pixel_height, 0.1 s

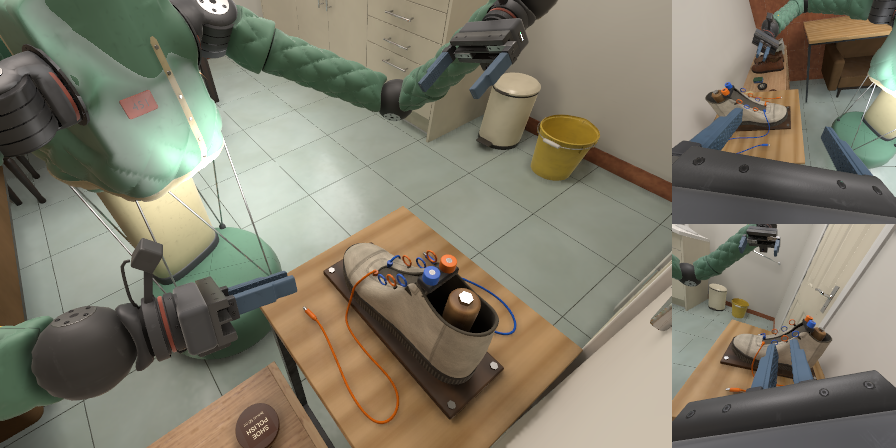R -81 381 255, 87 17 47, 47 -58 -66, 18. L 178 295 579, -67 47 -57, -48 31 82, 110. Camera 582, -3 73 68, 100 4 0

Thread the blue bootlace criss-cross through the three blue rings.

R314276172499499500500 L448105262501514486500
